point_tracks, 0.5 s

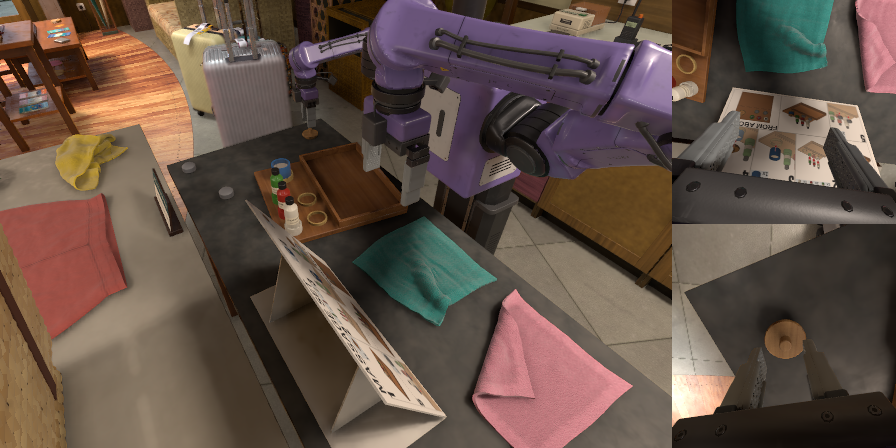R -93 -357 1287, 2 73 68, 38 62 -68, 42. L 85 -72 589, 2 73 68, 49 58 -65, 94. Base. Camera 673, -2 -73 -68
0: (305.5, 85.1, 1.205)
1: (305.2, 115.5, 1.308)
2: (311.1, 123.4, 1.265)
10: (395.6, 105.3, 0.508)
11: (411.5, 196.9, 0.553)
12: (369.2, 160.1, 0.626)
base: (0.000, 0.000, 0.000)

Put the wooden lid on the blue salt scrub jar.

0: (306.2, 93.6, 1.223)
1: (306.9, 124.4, 1.318)
2: (310.6, 129.4, 1.291)
10: (395.6, 105.5, 0.508)
11: (411.4, 197.0, 0.553)
12: (369.2, 160.3, 0.626)
